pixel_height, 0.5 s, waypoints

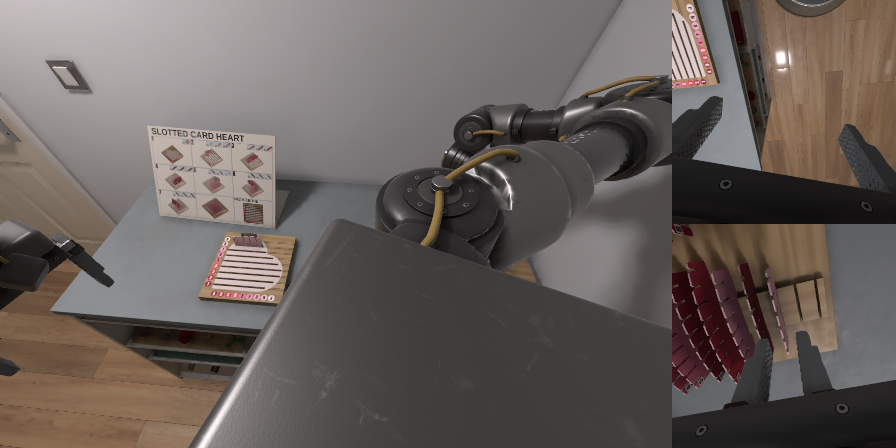R 284 583 508, 0 100 0, -9 0 -100, 24. L -344 337 140, 0 100 0, -41 0 -91, 110. Base. Head -66 49. Camera 731, 0 75 66, 100 0 0

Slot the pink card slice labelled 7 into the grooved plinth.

R430237073 L057317394 B500500500
